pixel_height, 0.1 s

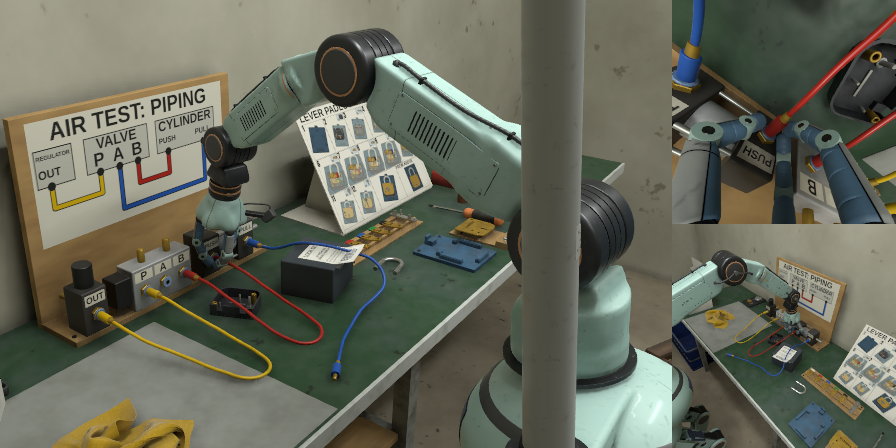R -225 619 1246, -17 98 12, -44 3 -90, 17, tips 0 -31 145, 6 4 147, -10 5 149. Base. Camera 676, 1 40 92, 100 -2 0

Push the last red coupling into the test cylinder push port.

R215254066500500500495t500500500i498498498m505492497 B500500500
